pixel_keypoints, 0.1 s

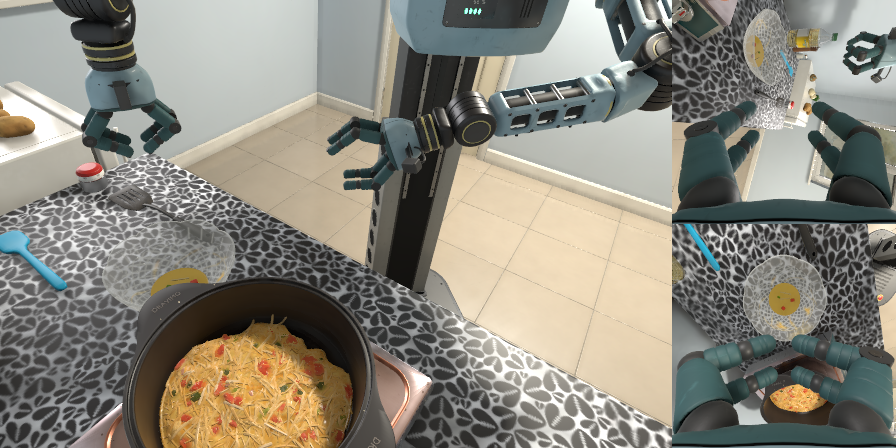R -299 -107 620, -4 78 63, 89 -25 37, 13, tips 19 -15 109, 19 15 109, -19 15 109, -19 -14 109. L 13 -108 711, -93 28 24, -37 -72 -58, 57, tips 19 37 131, 19 -37 131, -19 -37 131, -19 37 131. Camera 635, 4 -77 -63

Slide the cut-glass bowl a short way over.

R286303528295419523321412526t500500500i500501500m500501500r500499500 L571393524497397521514451524t500500500i500500500m500500500r500500500
